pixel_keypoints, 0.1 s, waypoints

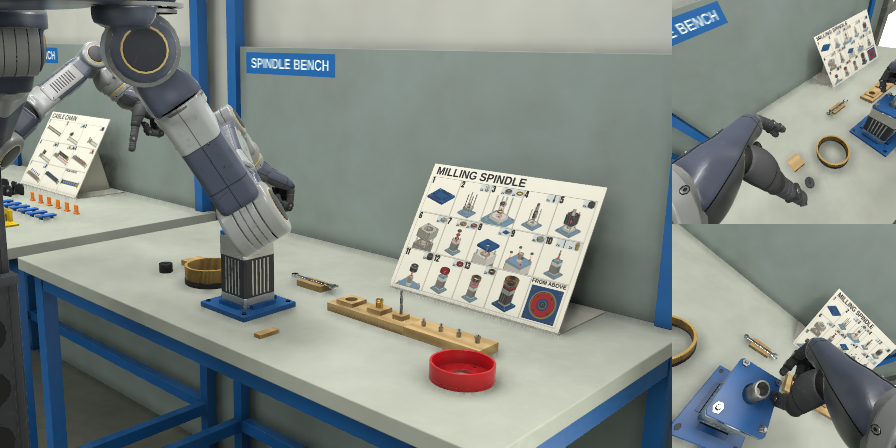R -134 -3 1603, 2 96 27, 70 -20 68, 15, tips 15 24 125, 15 66 126, 6 43 71, -10 41 65, -22 40 58. L -415 -182 1828, 16 98 -8, -86 10 -50, 96, tips 15 8 124, 24 -102 126, 6 -102 125, -10 -40 66, -21 -40 59. Base. Camera 1382, 1 -98 -22

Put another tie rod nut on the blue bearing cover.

R430409500425500499440494501t500498500i499500500m500500501r500500501l501500501 L313305500297383501343379499t500500500i500501500m500499500r500499499l499500500 B499500500
